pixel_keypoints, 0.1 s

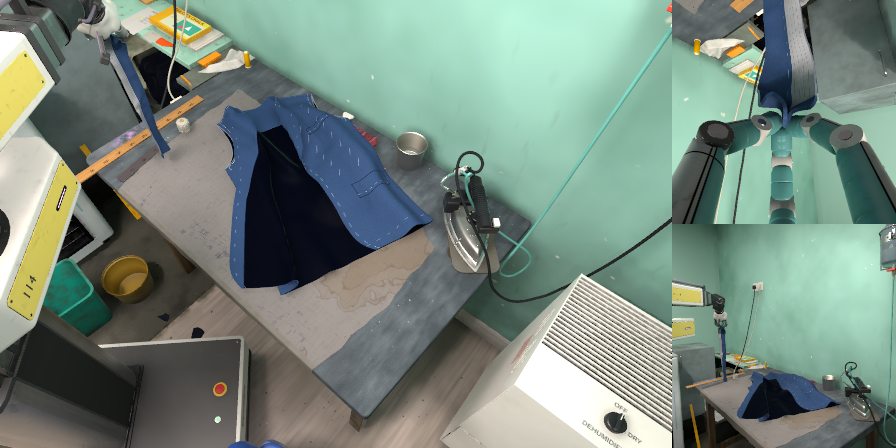R -538 -461 1022, -24 -16 96, -90 -33 -29, 0, tips 0 -10 146, 5 6 145, -5 0 142. Camera 1840, 1 -56 -83

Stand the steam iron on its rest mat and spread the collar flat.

R253187502282214504271205506t500507497i492493495m505500498
